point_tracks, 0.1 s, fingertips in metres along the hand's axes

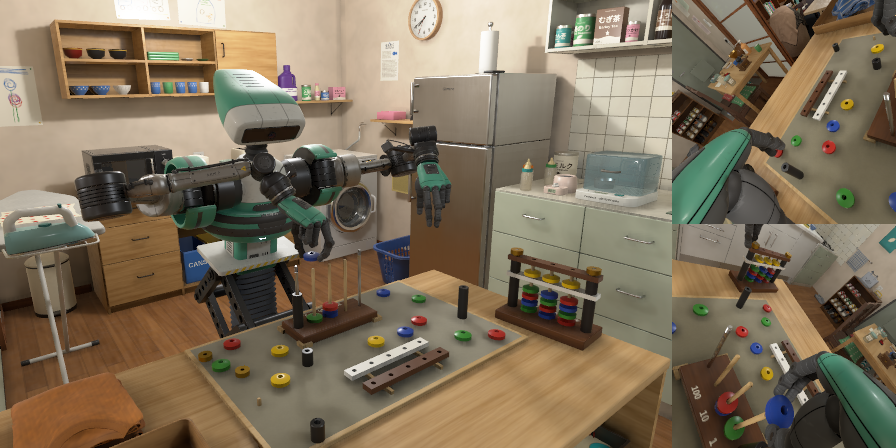R -54 66 1073, 2 96 27, 93 8 -35, 31, tips 15 23 124, 24 68 125, 6 70 125, -10 43 56, -22 42 51. L 232 -20 1220, 1 96 27, -11 -27 96, 96, tips 15 12 123, 24 -105 124, 6 -106 125, -10 -40 67, -21 -39 59. Base. Camera 557, -2 -96 -27
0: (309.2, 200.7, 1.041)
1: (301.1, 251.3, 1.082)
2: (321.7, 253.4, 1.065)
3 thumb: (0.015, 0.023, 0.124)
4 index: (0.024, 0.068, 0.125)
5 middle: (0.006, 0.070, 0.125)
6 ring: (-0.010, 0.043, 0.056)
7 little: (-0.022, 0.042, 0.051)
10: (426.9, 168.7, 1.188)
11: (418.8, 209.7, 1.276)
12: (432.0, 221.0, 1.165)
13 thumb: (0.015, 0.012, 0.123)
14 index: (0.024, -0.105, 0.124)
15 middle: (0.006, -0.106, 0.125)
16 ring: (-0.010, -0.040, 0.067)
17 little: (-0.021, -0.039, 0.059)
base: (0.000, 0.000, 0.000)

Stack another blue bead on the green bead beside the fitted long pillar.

0: (309.7, 206.5, 1.046)
1: (304.4, 256.8, 1.086)
2: (319.1, 258.4, 1.073)
3 thumb: (0.015, 0.032, 0.122)
4 index: (0.023, 0.065, 0.124)
5 middle: (0.006, 0.064, 0.123)
7 little: (-0.021, 0.041, 0.051)
10: (426.9, 168.8, 1.187)
11: (418.9, 209.7, 1.275)
12: (432.1, 221.1, 1.164)
14 index: (0.023, -0.106, 0.124)
